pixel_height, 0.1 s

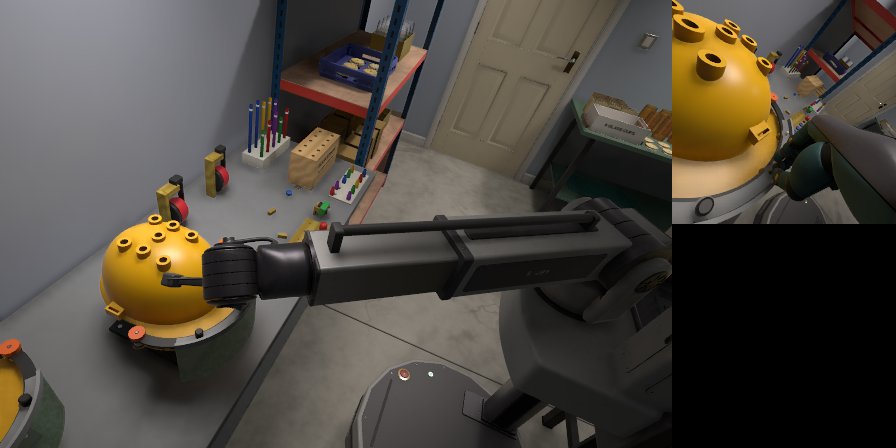R -73 578 426, 0 100 0, 8 0 100, 6, tips 15 38 122, 23 59 122, 6 58 123, -8 29 64, -17 31 57. Base. Camera 782, 12 65 75, 98 -18 0

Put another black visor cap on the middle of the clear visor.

R239300199500500500494t500511496i499495499m500494498r500500499l501500501 B500500500
